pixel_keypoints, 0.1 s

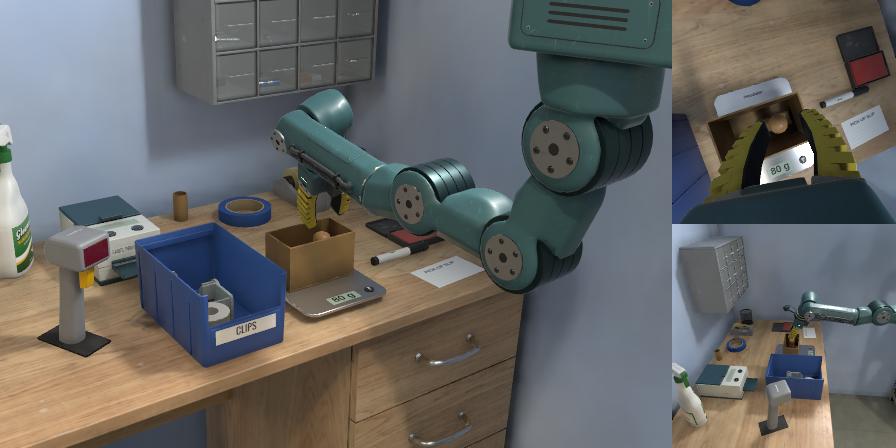R -21 -17 1524, -2 65 76, 84 -40 37, 43. Base. Camera 714, 3 -92 -39

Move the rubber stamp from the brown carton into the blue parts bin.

R485428506471509506498490504 B500500500
